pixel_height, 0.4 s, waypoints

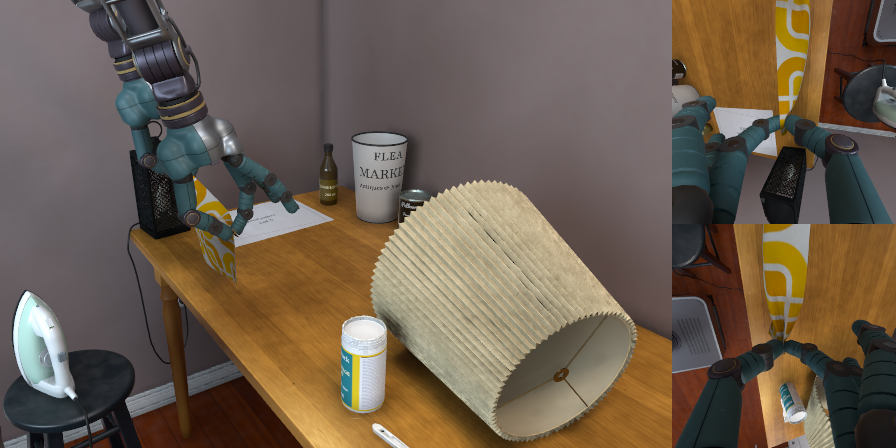R -212 440 1058, 24 96 16, 80 -29 52, 0, tips 0 -15 231, 37 125 232, 0 12 233, -37 125 232. L -355 391 1277, 28 95 13, -80 30 -52, 0, tips 0 15 233, 37 -125 232, 0 -10 236, -37 -125 232. Camera 662, 0 38 92, 100 0 0

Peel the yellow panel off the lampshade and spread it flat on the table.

R228232206501499499500t500523489i500500500m500465482r500500500 L183170269505498501500t500472486i500499500m500543475r500500500
